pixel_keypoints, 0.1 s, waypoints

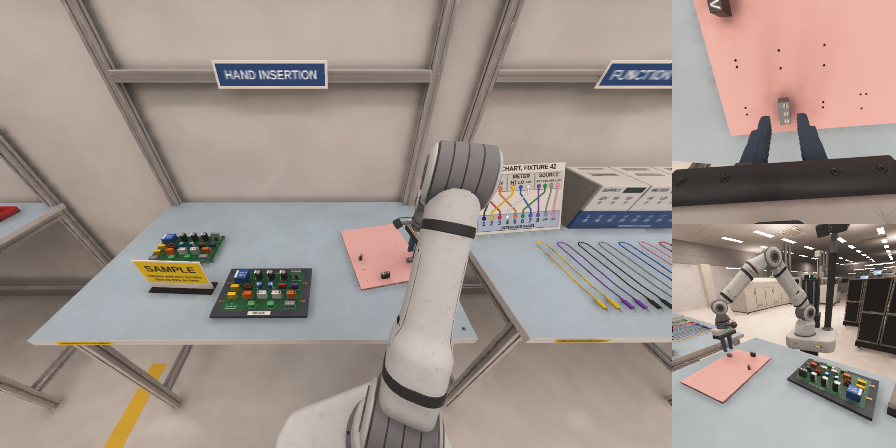R 288 106 837, 0 79 62, -21 -60 77, 28. Base. Head -17 38. Camera 658, 0 -79 -61

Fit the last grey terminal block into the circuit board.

R580514524 B501500499 E501500
